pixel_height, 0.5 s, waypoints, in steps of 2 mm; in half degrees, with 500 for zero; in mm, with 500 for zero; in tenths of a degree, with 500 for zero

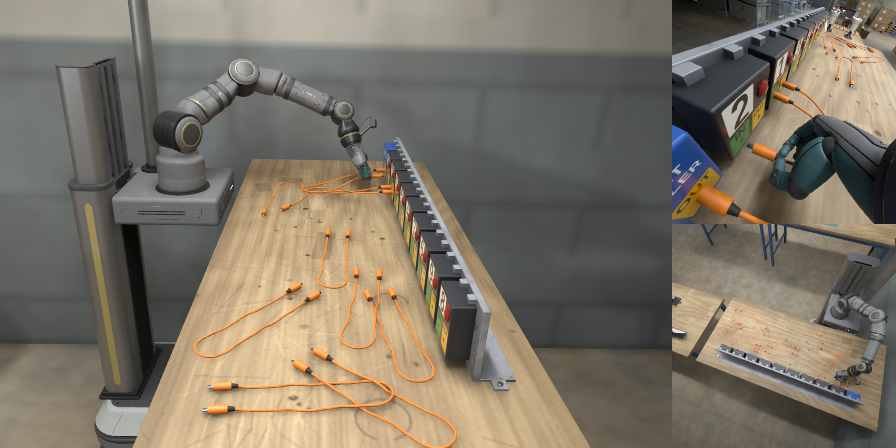R 119 524 1567, 44 88 20, -4 24 -97, 0, tips 14 29 91, 16 44 92, 6 37 56. Base. Camera 1422, 1 40 92, 100 -3 0

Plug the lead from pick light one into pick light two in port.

R370177449500507498500t501503498i501497498m500500500
